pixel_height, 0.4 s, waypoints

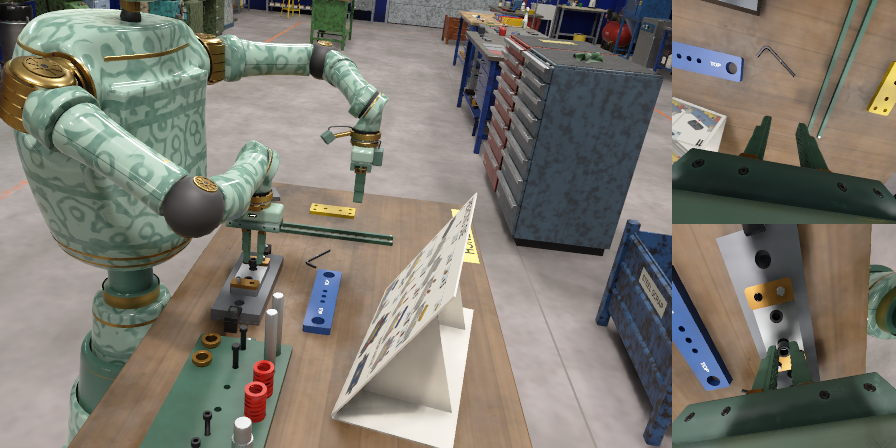R -124 594 1100, 0 100 0, -99 0 11, 17. L 97 498 1269, 0 100 -1, 11 1 99, 35. Base. Camera 663, 4 42 91, 100 -9 0

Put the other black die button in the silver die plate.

R253258066501500501484 L358193165 B500500500
